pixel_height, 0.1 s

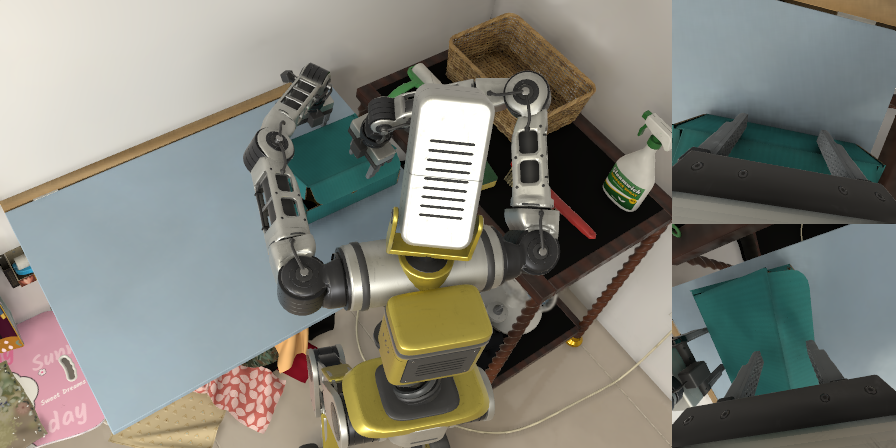R 150 1316 1077, -11 97 19, 55 22 -81, 60. L 15 1405 1245, -8 99 13, 86 0 52, 97. Base. Camera 1460, 6 82 56, 100 -7 0

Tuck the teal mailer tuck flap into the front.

R359164132498505501500 L304129055 B500500500
